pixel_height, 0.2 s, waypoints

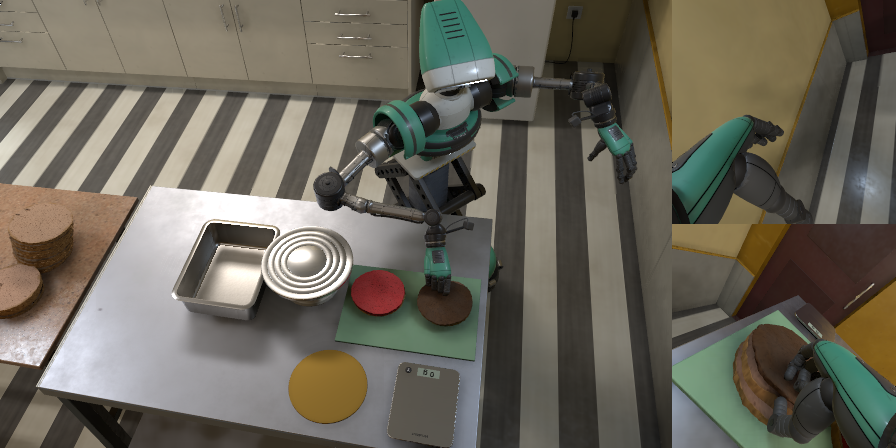R 177 1540 1066, 0 98 -21, 3 -21 -98, 13, tips 17 26 106, 18 65 107, 6 44 74, -10 40 66, -21 39 60. L 673 1319 1310, 0 100 0, -55 0 84, 96, tips 15 12 123, 21 -106 124, 4 -106 125, -13 -107 122, -28 -104 102. Base. Camera 1566, -7 75 66, 100 9 0

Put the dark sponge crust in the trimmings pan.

R442290025500500500495t500504500i500496501m499500500r500500500l501500500 L606168248 B500500500
